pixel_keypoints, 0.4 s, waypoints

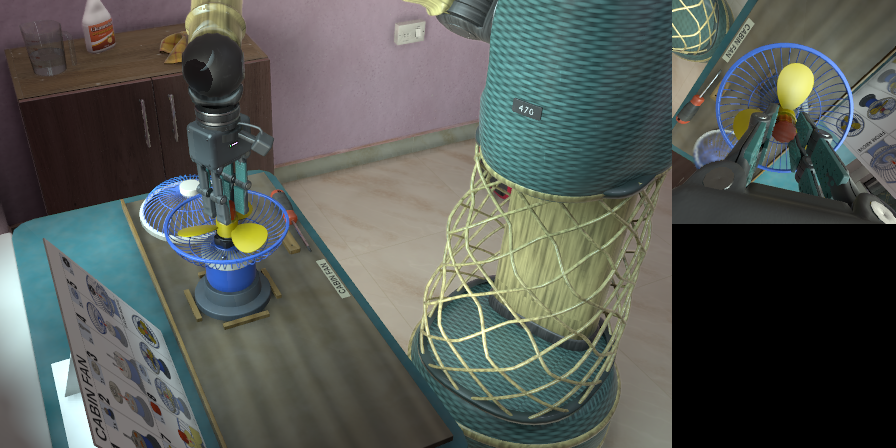R -171 -31 1155, -2 80 60, -63 45 -63, 26. Camera 864, 2 -81 -59

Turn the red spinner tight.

R385371500404471488378470513
